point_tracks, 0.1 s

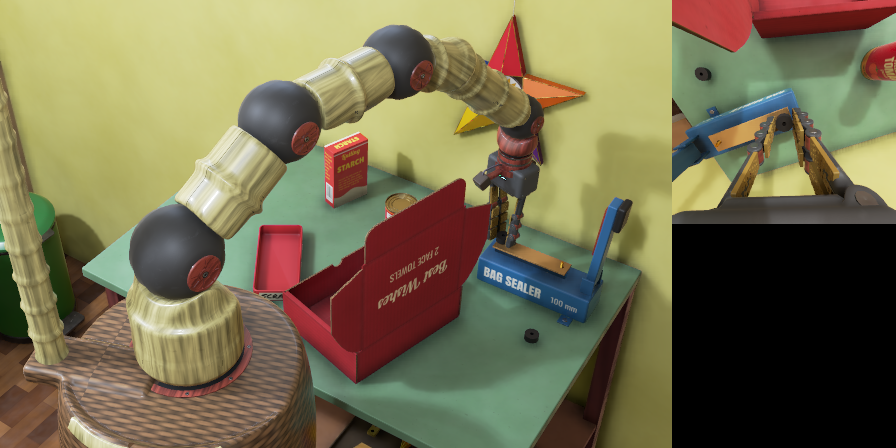R 333 17 2014, 0 76 64, -62 -51 60, 27. Base. Camera 1425, -1 -77 -64
0: (509.9, 183.9, 1.937)
1: (511.6, 237.8, 2.000)
2: (494.5, 225.5, 2.028)
base: (0.000, 0.000, 0.000)

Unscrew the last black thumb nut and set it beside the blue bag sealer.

0: (509.3, 183.8, 1.935)
1: (509.9, 240.0, 1.993)
2: (494.2, 223.6, 2.031)
